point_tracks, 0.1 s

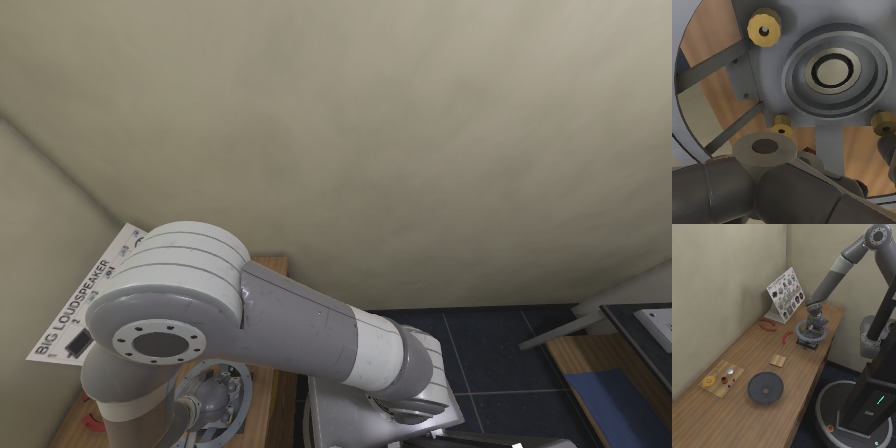R -296 451 646, 10 32 94, -99 -7 12, 33, tips 0 29 122, 30 -53 61, 0 86 178, -30 -55 58. Base. Camera 864, 0 -66 -76
0: (203.3, 399.5, 0.533)
1: (239.3, 383.5, 0.642)
2: (221.8, 380.6, 0.649)
3: (0.000, 0.029, 0.122)
4: (0.030, -0.053, 0.061)
5: (0.000, 0.086, 0.178)
6: (-0.030, -0.055, 0.058)
base: (0.000, 0.000, 0.000)

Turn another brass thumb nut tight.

0: (193.2, 412.3, 0.512)
1: (230.3, 393.2, 0.623)
2: (216.6, 390.7, 0.628)
3: (0.000, 0.030, 0.123)
4: (0.030, -0.052, 0.060)
5: (0.000, 0.074, 0.181)
6: (-0.030, -0.054, 0.058)
